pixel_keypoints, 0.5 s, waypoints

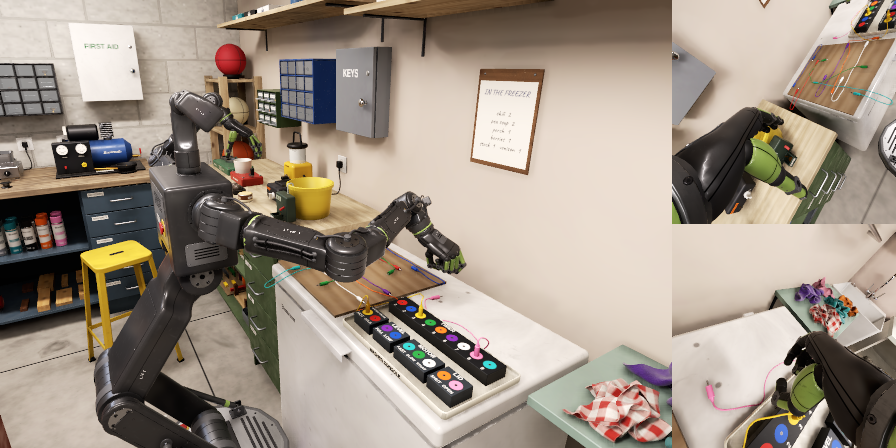R 303 136 1204, 9 88 46, 86 17 -49, 11, tips 17 28 107, 17 65 108, 6 43 74, -10 40 66, -21 39 60. L -354 -263 1646, -1 94 34, -100 -1 -1, 96, tips 15 12 123, 21 -106 124, 4 -106 125, -13 -107 122, -28 -104 102. Base. Camera 686, 0 -94 -34

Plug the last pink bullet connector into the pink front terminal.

R589543572594586575602595562t500500500i500500499m500500500r500500500l500500500 L405348500 B500500500
